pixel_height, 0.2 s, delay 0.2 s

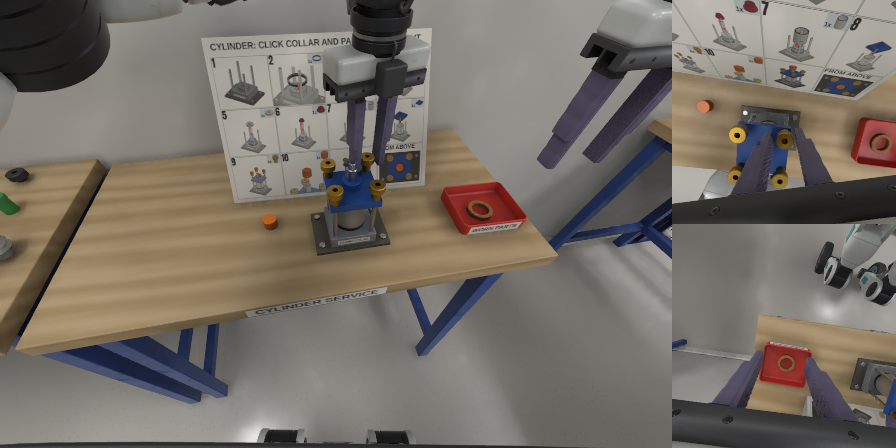R 326 227 313, 0 100 0, -98 0 -18, 62. L 51 283 376, 0 100 0, 91 0 42, 33. Base. Head 0 50. Camera 426, 0 77 64, 100 0 0

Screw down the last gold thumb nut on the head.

R573153198 L366158143500427500467 B500500500
